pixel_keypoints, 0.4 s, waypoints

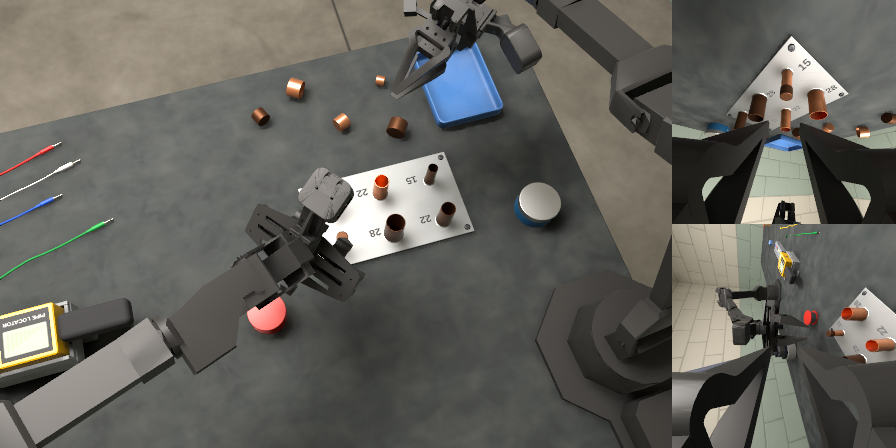R 81 -166 740, -59 80 5, 11 1 99, 24. L -3 14 795, 39 -21 90, -80 -55 22, 28. Camera 859, 0 -36 -93

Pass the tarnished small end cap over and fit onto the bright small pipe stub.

R623178500 L450549463479498468506526468
